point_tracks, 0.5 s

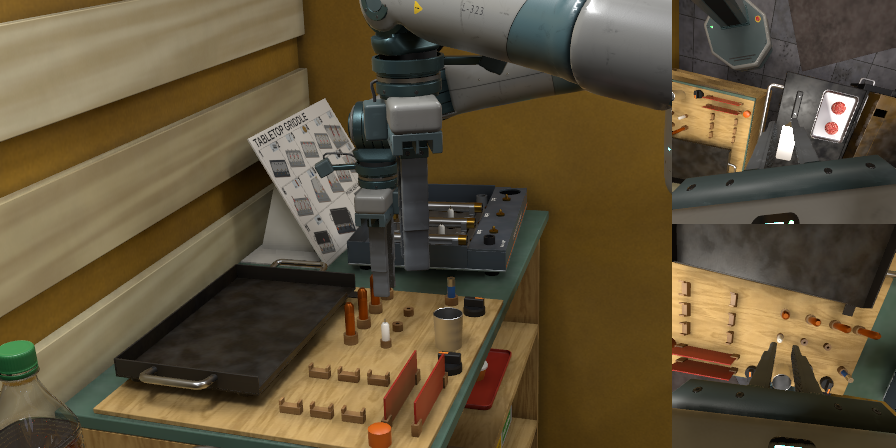R 77 96 1484, 7 95 32, 28 -32 90, 28. L 81 29 962, 6 95 31, 3 31 -95, 28. Base. Camera 1528, -6 -95 -31
0: (379.6, 211.5, 1.446)
1: (379.9, 289.1, 1.463)
2: (387.0, 277.7, 1.506)
10: (409.7, 136.7, 0.925)
11: (416.3, 258.8, 0.939)
12: (411.3, 243.3, 0.984)
base: (0.000, 0.000, 0.000)

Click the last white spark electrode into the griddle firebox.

0: (378.8, 226.4, 1.444)
1: (378.8, 304.0, 1.460)
2: (385.8, 292.3, 1.503)
10: (410.0, 136.0, 0.926)
11: (416.6, 258.0, 0.940)
12: (411.6, 242.6, 0.985)
